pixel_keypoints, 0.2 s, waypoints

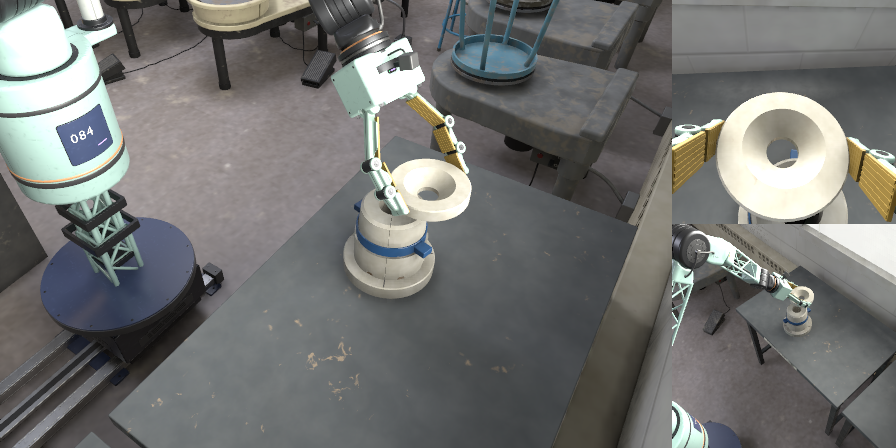R 159 -62 907, 45 88 16, -75 47 -47, 139. Camera 808, 0 -71 -70

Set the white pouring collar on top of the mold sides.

R537347513595414513536470517
